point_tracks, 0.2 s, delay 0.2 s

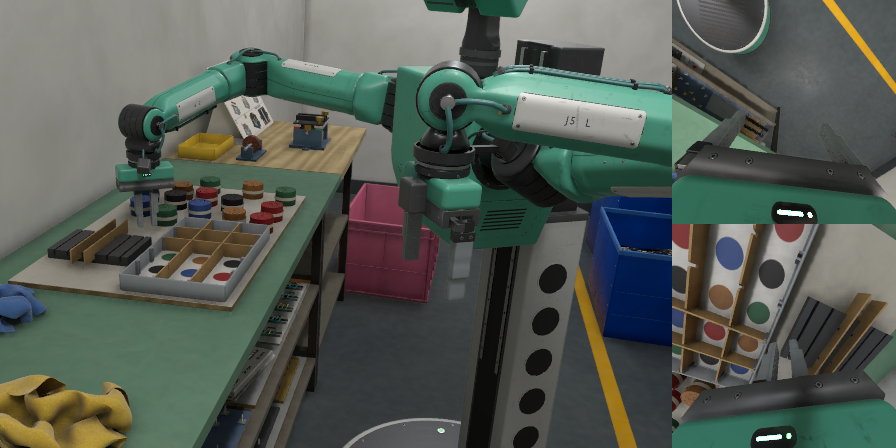R -400 -8 1465, -5 94 34, -91 10 -41, 17. L 115 54 835, -5 94 34, 32 34 -89, 110. Base. Camera 594, 5 -94 -34
0: (143.3, 164.3, 1.424)
1: (154.8, 218.2, 1.473)
2: (137.1, 220.0, 1.458)
10: (440.6, 171.8, 0.795)
11: (455.9, 290.5, 0.778)
12: (408.3, 247.9, 0.893)
base: (0.000, 0.000, 0.000)

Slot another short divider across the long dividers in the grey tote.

0: (126.2, 163.6, 1.423)
1: (138.4, 218.5, 1.467)
2: (120.4, 218.5, 1.462)
10: (440.6, 171.8, 0.795)
11: (456.0, 290.5, 0.778)
12: (408.3, 248.0, 0.893)
